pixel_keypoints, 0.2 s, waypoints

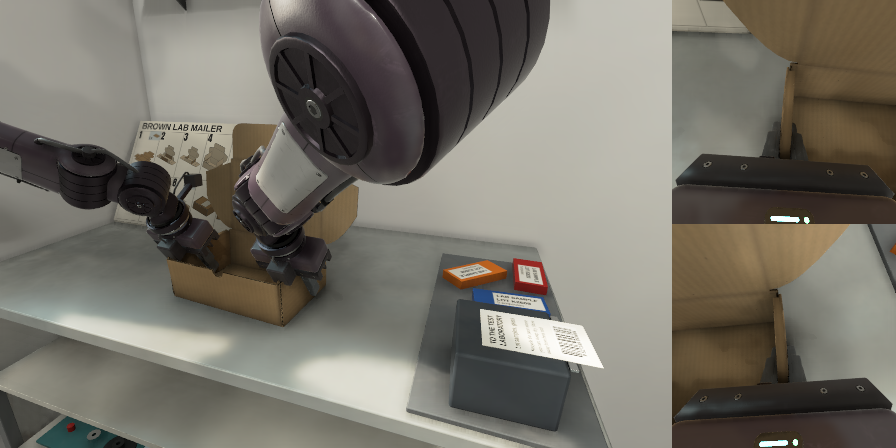R -48 108 647, 22 64 73, 91 14 -40, 9. L -249 78 730, 22 64 74, 91 14 -39, 9. Base. Camera 1123, 0 -94 -33

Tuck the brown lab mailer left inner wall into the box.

R447531493459588502483596490 L340500499382560496364554505 B500500500
